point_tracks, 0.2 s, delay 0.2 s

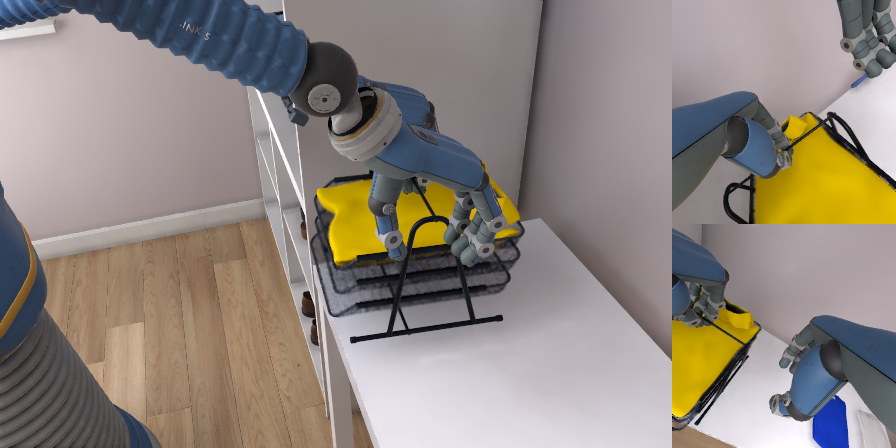R 130 23 930, 5 81 58, 97 -19 17, 61, tips 27 31 198, 37 118 199, 7 118 199, -22 118 194. L 135 -77 1161, 27 76 59, -96 25 11, 0, tips 27 -68 196, 37 -85 200, 7 -79 198, -22 -82 193. Camera 920, -6 -81 -58
0: (428.8, 167.0, 0.860)
1: (399.3, 244.7, 0.923)
2: (452.5, 233.9, 0.937)
3: (0.027, 0.031, 0.198)
4: (0.037, 0.118, 0.199)
5: (0.007, 0.118, 0.199)
6: (-0.022, 0.118, 0.194)
10: (396.6, 122.3, 1.090)
11: (405.3, 181.2, 1.162)
12: (416.2, 178.3, 1.160)
13: (0.027, -0.068, 0.196)
14: (0.037, -0.085, 0.200)
15: (0.007, -0.079, 0.198)
16: (-0.022, -0.082, 0.193)

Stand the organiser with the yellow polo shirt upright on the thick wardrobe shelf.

0: (428.5, 166.9, 0.860)
1: (399.1, 244.6, 0.923)
2: (452.2, 233.9, 0.937)
6: (-0.022, 0.119, 0.193)
10: (378.0, 116.0, 1.094)
11: (384.1, 175.9, 1.166)
12: (395.0, 173.4, 1.165)
13: (0.029, -0.094, 0.185)
14: (0.036, -0.067, 0.192)
15: (0.007, -0.074, 0.195)
16: (-0.022, -0.081, 0.193)
